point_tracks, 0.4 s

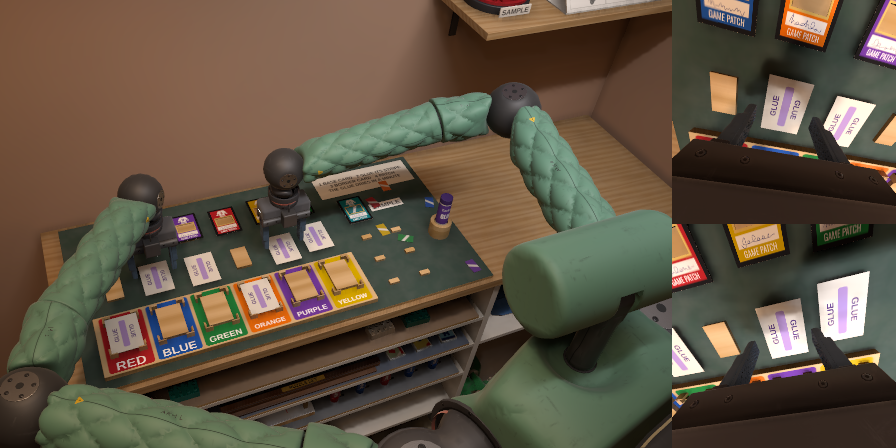R -123 33 1553, -7 72 69, 92 -23 33, 74. L -398 95 1460, -7 72 69, 92 -23 33, 74. Base. Camera 1163, 7 -72 -69
0: (282.7, 198.9, 1.470)
1: (262.8, 242.2, 1.538)
2: (300.9, 232.6, 1.569)
10: (145.8, 227.0, 1.377)
11: (174.4, 261.0, 1.476)
12: (131.1, 271.8, 1.445)
base: (0.000, 0.000, 0.000)

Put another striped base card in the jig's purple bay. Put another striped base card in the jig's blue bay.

0: (282.6, 201.0, 1.478)
1: (262.8, 243.8, 1.546)
2: (300.9, 234.3, 1.576)
10: (147.0, 229.3, 1.385)
11: (175.3, 262.8, 1.483)
12: (132.2, 273.6, 1.453)
base: (0.000, 0.000, -0.002)
